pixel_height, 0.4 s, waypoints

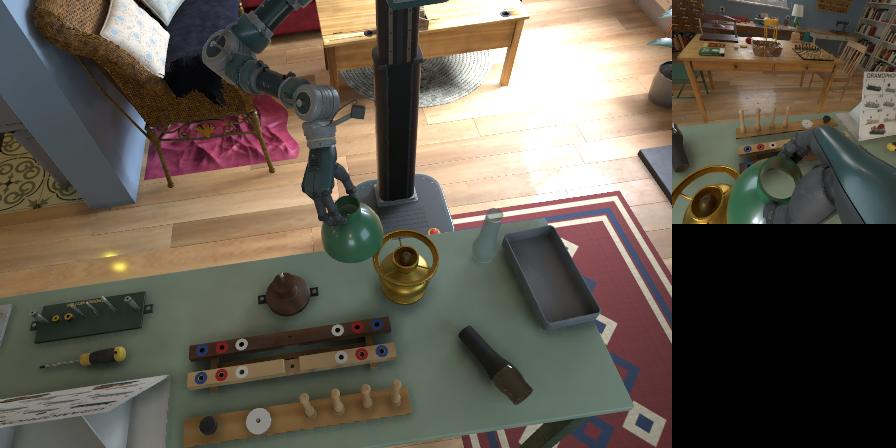R -41 798 621, 42 88 -21, -44 -1 -90, 48, tips 15 14 124, 24 78 125, 6 78 125, -10 43 56, -22 41 51. Base. Camera 1067, -6 81 59, 100 8 0

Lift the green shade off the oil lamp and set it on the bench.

R330206255501499500485t502522496i499488498m500491498r500500500l501499501 B500500500
